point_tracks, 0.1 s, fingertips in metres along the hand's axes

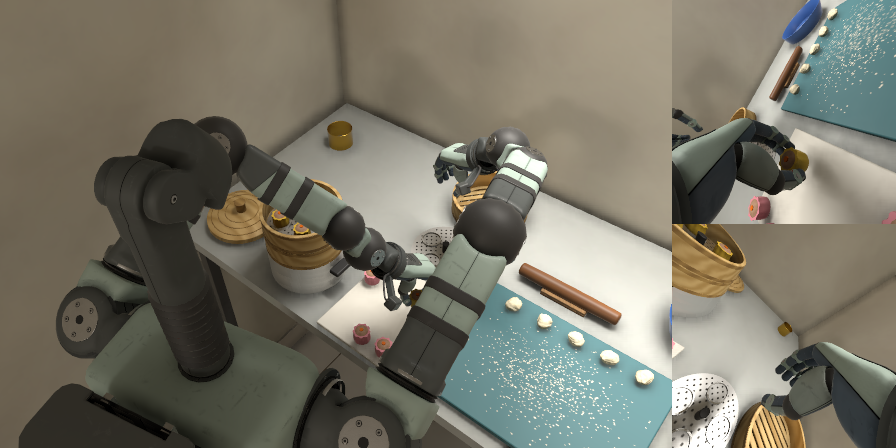R 219 -76 1257, 0 61 79, -54 -66 51, 30, tips 12 18 104, 18 60 105, 3 61 105, -11 61 102. L 150 133 1190, 7 70 72, -88 38 -28, 24, tips 12 -20 104, 20 -56 105, 5 -57 105, -8 -34 50. Base. Camera 1022, -7 -69 -72
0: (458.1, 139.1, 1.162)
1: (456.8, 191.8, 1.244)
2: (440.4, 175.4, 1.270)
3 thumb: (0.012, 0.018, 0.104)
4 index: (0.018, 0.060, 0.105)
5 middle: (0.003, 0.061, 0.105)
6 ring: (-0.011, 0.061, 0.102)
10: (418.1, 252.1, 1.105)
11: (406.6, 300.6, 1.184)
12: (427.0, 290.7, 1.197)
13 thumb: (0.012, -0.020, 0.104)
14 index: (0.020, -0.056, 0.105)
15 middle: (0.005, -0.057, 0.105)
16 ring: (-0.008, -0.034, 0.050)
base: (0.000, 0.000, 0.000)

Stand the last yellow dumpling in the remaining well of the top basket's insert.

0: (457.9, 139.0, 1.162)
1: (456.7, 191.8, 1.244)
2: (440.3, 175.3, 1.270)
10: (405.6, 232.2, 1.095)
11: (399.1, 281.6, 1.175)
12: (411.2, 273.5, 1.186)
13 thumb: (0.013, -0.025, 0.103)
14 index: (0.020, -0.052, 0.105)
15 middle: (0.005, -0.056, 0.105)
16 ring: (-0.008, -0.035, 0.050)
